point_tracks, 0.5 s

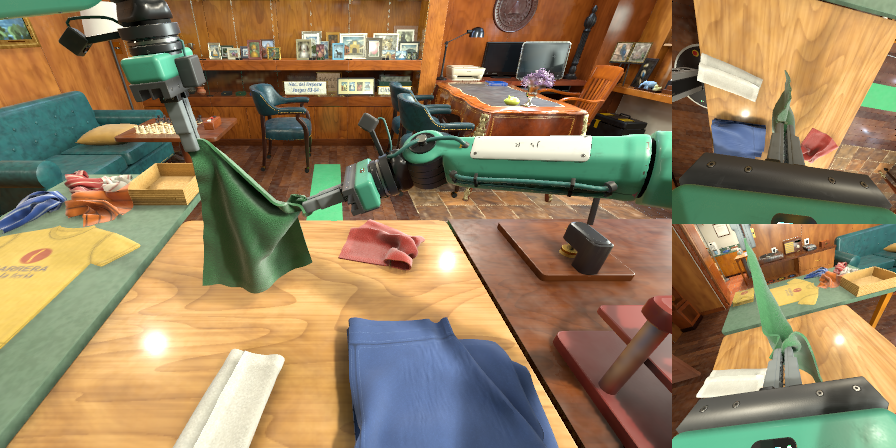R -44 -35 548, -91 31 28, 9 -51 86, 4. L -221 -126 473, 10 82 57, -1 -57 82, 3. Base. Head 0 32. Camera 1325, 0 -85 -53
0: (374.1, 179.3, 0.515)
1: (309.3, 206.1, 0.538)
2: (311.4, 200.1, 0.559)
10: (157.5, 52.2, 0.405)
11: (193.3, 138.3, 0.482)
12: (187.7, 143.5, 0.463)
base: (0.000, 0.000, 0.000)
head: (-0.001, 0.557)

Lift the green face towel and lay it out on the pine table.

0: (374.2, 179.4, 0.515)
1: (309.7, 205.9, 0.540)
2: (311.5, 200.8, 0.557)
10: (157.3, 52.0, 0.405)
11: (192.9, 138.4, 0.481)
12: (188.0, 142.9, 0.465)
